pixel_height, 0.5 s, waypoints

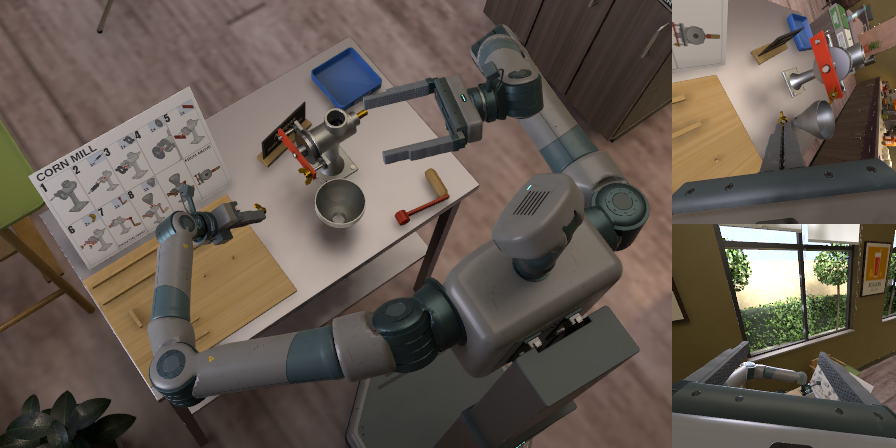R 122 1240 741, -97 9 -24, -21 27 94, 128. L -120 1788 820, 62 65 44, 66 -74 16, 3. Camera 1920, 3 91 41, 100 -4 0

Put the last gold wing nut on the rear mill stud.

R379128680 L263163168543500443497
